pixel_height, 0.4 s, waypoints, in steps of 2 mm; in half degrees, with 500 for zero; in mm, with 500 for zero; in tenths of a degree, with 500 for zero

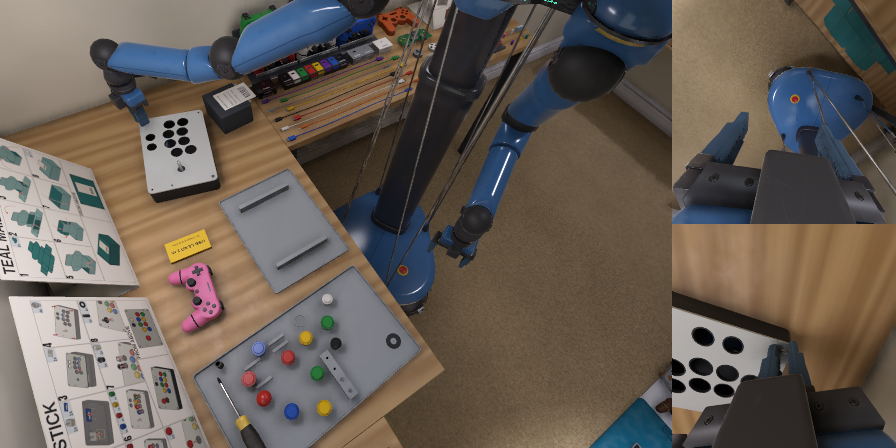R -520 887 814, 0 100 0, -76 0 65, 15. L 427 1024 458, 0 100 0, -89 0 45, 94. Base. Camera 1734, 7 88 47, 100 -8 0

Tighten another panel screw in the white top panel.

R140118424500398500500 B500500500
